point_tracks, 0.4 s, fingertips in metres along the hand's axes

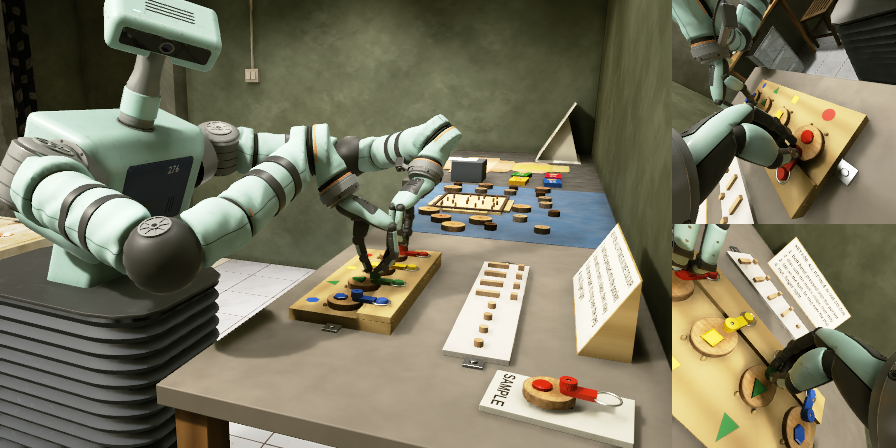R 59 65 883, -1 98 22, 97 7 -25, 3, tips 12 31 104, 20 48 105, 5 46 104. L 122 29 1037, 0 97 23, 59 -19 79, 2, tips 13 -31 104, 20 -47 105, 5 -44 104. Base. Camera 1118, 1 -97 -23
0: (375.1, 188.7, 0.856)
1: (365.8, 264.6, 0.886)
2: (380.6, 265.9, 0.880)
3 thumb: (0.012, 0.031, 0.104)
4 index: (0.020, 0.048, 0.105)
5 middle: (0.005, 0.046, 0.104)
10: (403.8, 173.7, 1.009)
11: (405.0, 237.9, 1.046)
12: (399.0, 240.5, 1.028)
13 thumb: (0.013, -0.031, 0.104)
14 index: (0.020, -0.047, 0.105)
15 middle: (0.005, -0.044, 0.104)
base: (0.000, 0.000, 0.000)

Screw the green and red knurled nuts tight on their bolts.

0: (375.2, 187.2, 0.855)
1: (367.2, 262.2, 0.890)
2: (380.5, 265.6, 0.873)
3 thumb: (0.012, 0.030, 0.104)
4 index: (0.021, 0.048, 0.105)
5 middle: (0.005, 0.051, 0.107)
10: (405.2, 172.0, 1.007)
11: (409.3, 236.9, 1.041)
12: (396.6, 238.6, 1.028)
14 index: (0.020, -0.048, 0.105)
15 middle: (0.006, -0.055, 0.108)
